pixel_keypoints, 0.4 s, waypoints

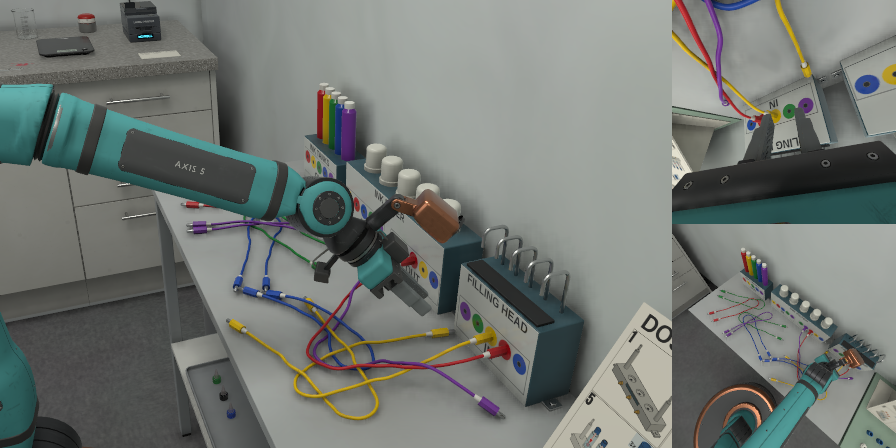R 129 117 1088, 69 64 34, -1 -46 89, 28. Camera 710, 2 -89 -46

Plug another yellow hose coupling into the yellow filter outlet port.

R531552526586623541577599538
